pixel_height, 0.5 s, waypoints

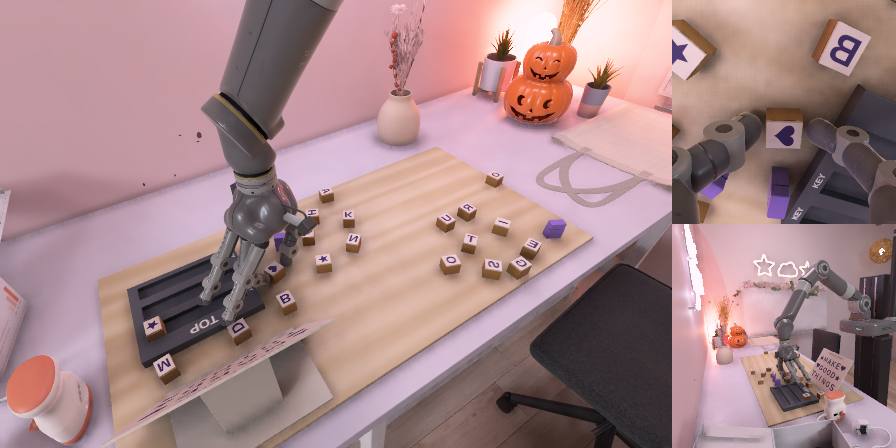R -134 470 422, -2 100 -3, -62 -4 -78, 33, tips 0 -29 176, 30 124 157, 0 27 178, -30 123 159. Base. Camera 510, -3 66 75, 100 5 0

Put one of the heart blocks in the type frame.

R273265041500500500477t500508499i500496503m500493500r500500500 B500500500
